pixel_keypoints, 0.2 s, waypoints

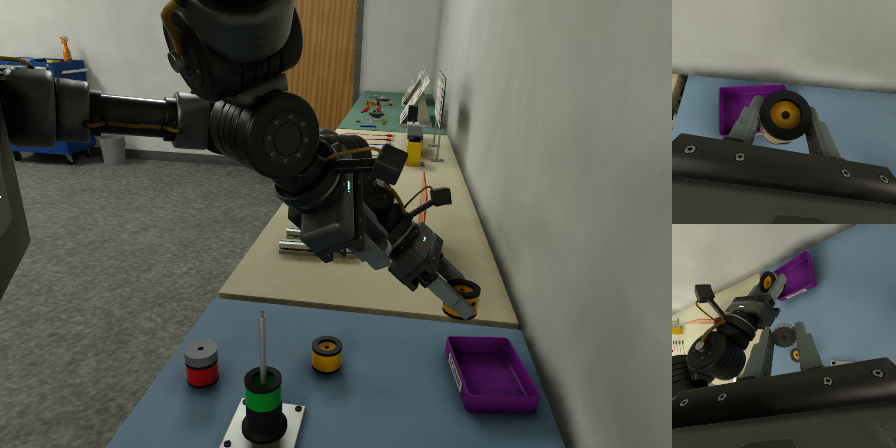R 47 26 559, 52 51 68, 0 80 -60, 26. L 189 110 708, 73 68 3, -29 35 -89, 49. Base. Camera 528, 4 -93 -37

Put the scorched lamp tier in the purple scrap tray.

R483445500539521486540542515 L593563520653651548647620535 B500500500
